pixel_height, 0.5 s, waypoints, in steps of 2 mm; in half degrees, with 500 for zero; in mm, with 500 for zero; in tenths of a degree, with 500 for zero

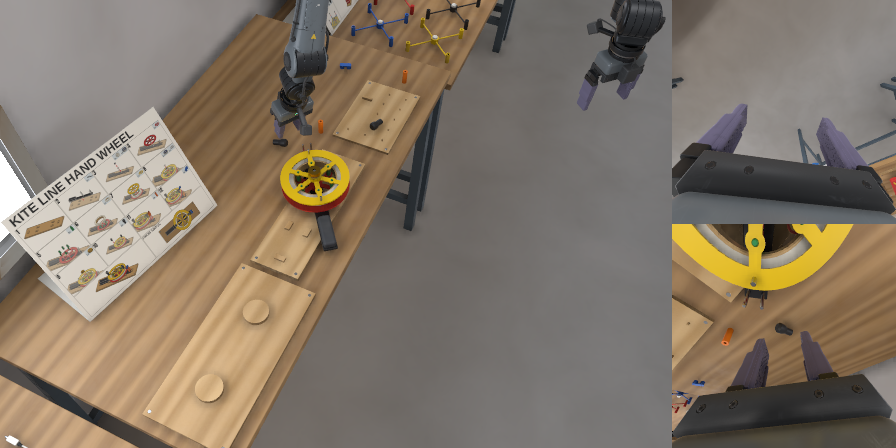R -130 1176 1164, -17 96 23, -84 -2 -55, 44. L 595 979 1062, 0 100 0, 94 0 34, 94. Base. Camera 2097, 0 81 59, 100 0 0

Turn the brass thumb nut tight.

R298141465486600499500 L602096559 B500500500
